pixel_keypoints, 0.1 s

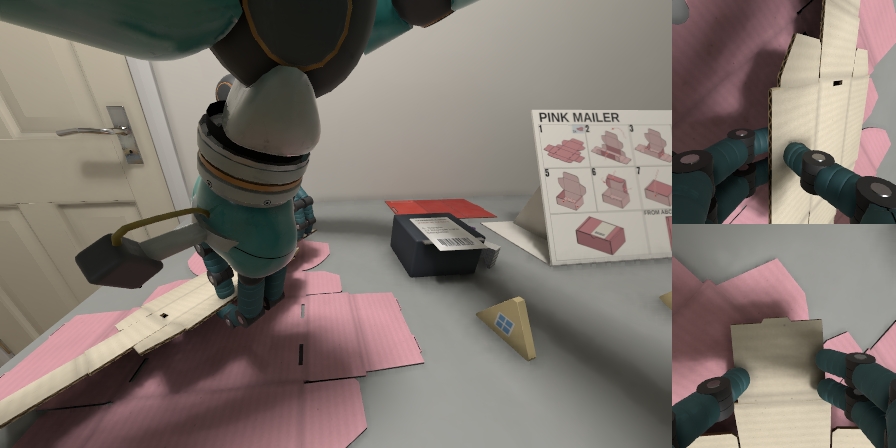R -83 13 414, 32 93 19, 76 -13 -64, 46, tips 0 -32 145, 12 30 146, -12 31 146. L -109 73 232, -38 69 61, -72 -64 27, 0, tips 0 8 144, 12 -9 146, -12 -8 146. Base. Head -45 25. Camera 1048, 0 -91 -42

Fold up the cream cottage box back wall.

R437420485449516492466517517t500514497i500489497m500489498 L397466543389597515400616509t500481490i500516492m500515493 B500500500
